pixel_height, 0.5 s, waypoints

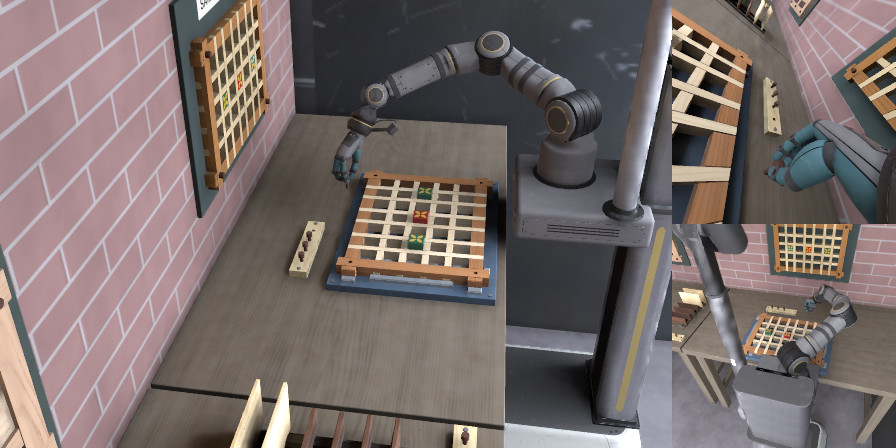R 8 994 1773, 0 100 0, -73 0 -68, 7, tips 13 30 104, 18 49 105, 3 50 105. Base. Camera 1072, -1 54 84, 100 2 0

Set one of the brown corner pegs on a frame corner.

R373162066499487499493t499505499i500496499m500498499 B500500500
